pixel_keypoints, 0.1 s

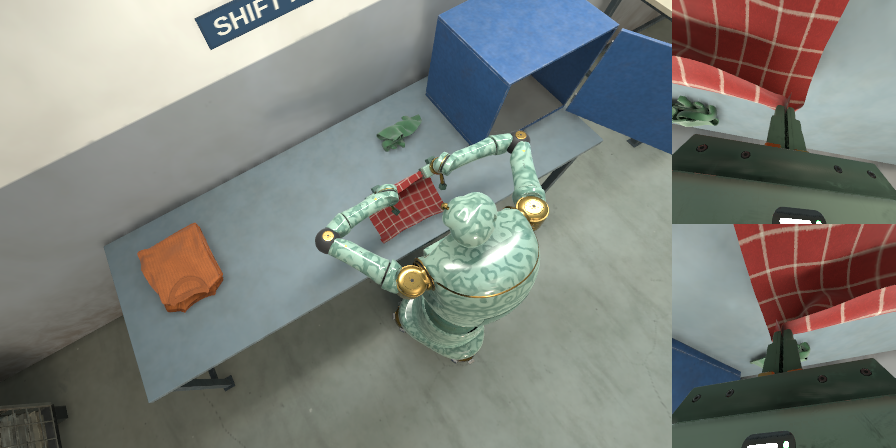R 391 -237 1605, -14 -3 99, -87 48 -11, 2. L 165 -116 1579, -13 -5 99, -86 50 -9, 2. Base. Camera 1547, -11 -38 -92

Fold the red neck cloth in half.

R600408486590413487587415487 L544452485536455487538453486 B500500500
